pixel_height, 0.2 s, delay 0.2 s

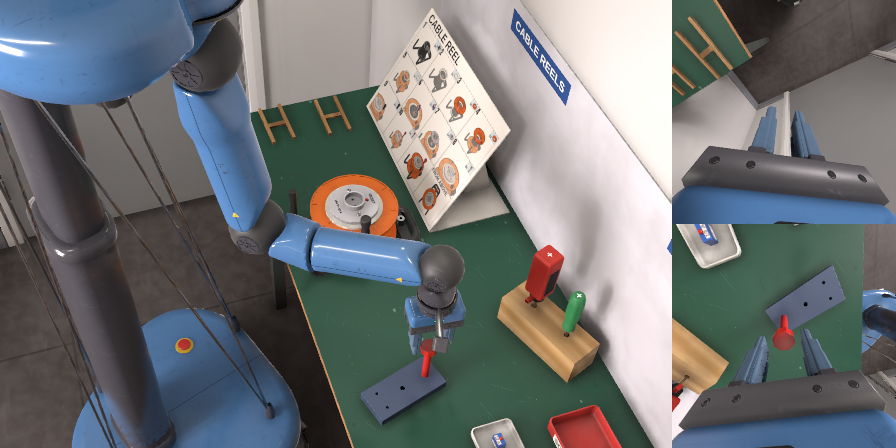R 171 1366 866, 0 100 0, -98 0 -20, 46. L -329 1289 1652, 5 99 14, -94 0 35, 24. Base. Camera 1496, 0 77 64, 100 0 0

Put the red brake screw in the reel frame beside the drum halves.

R428346115500500500500 B500500500
